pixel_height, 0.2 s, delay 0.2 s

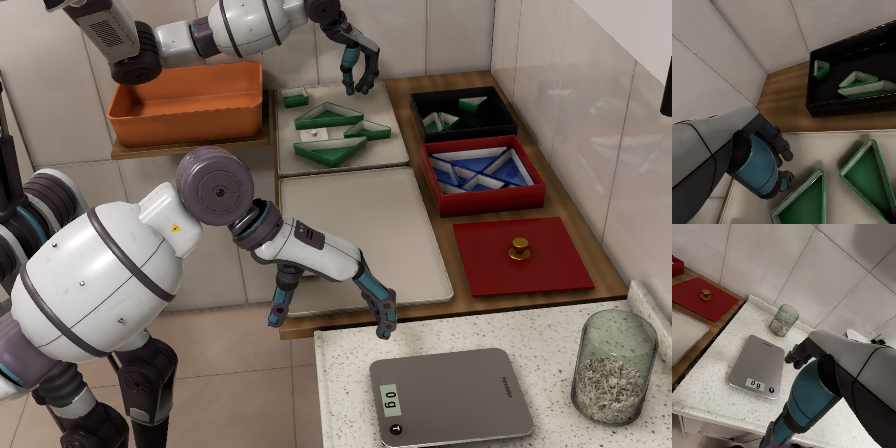R -49 661 717, 0 100 0, 100 0 -10, 119, tips 21 -14 152, 30 130 154, 6 130 154. L 3 782 1687, -14 99 -7, -77 -15 -61, 16, tips 22 -40 153, 33 -75 155, 9 -76 155. Base. Camera 864, -4 58 81, 100 6 0

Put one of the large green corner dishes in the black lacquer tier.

R329316204500500500500t500500500i500500500m500500500 L338094061493476502499t500500500i500500500m500500499 B500500500
